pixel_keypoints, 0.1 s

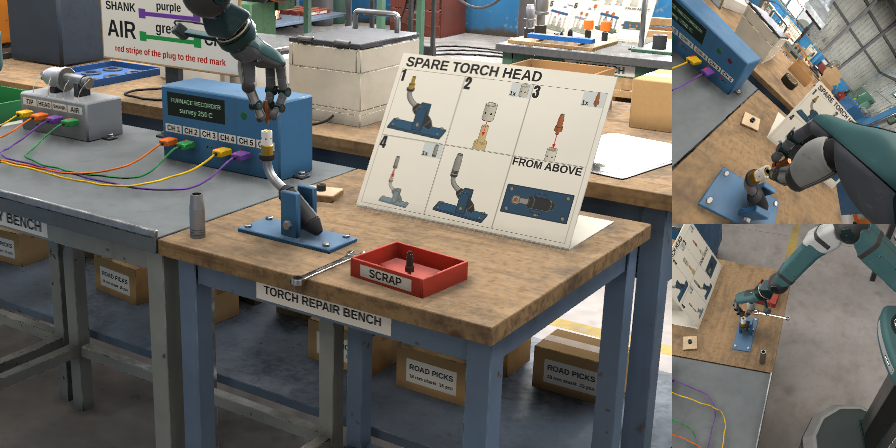R -117 -186 1830, 6 96 29, 69 -25 68, 5, tips 15 37 124, 24 57 125, 6 56 125. Base. Camera 582, 1 -95 -30

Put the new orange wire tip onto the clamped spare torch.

R425229501425339502434336500t500506498i499498499m500495498
